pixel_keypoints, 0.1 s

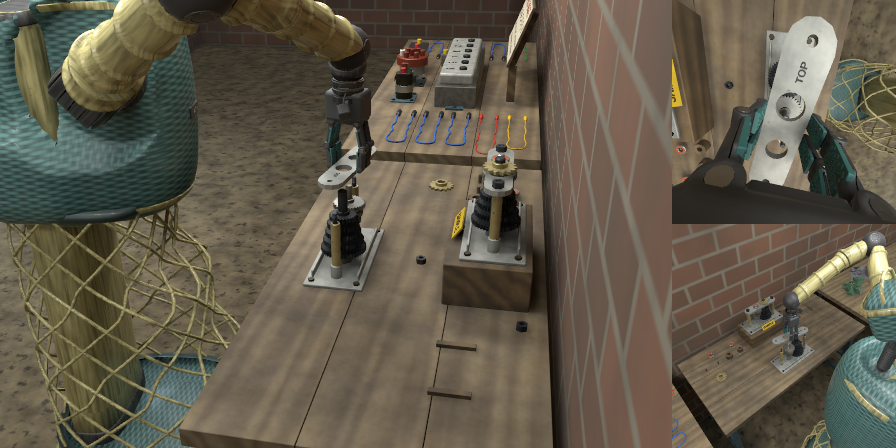R 26 -134 1535, 2 89 45, -91 -17 37, 52. Base. Camera 784, -3 -90 -44

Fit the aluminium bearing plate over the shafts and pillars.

R508328491523414495496411487 B500500500
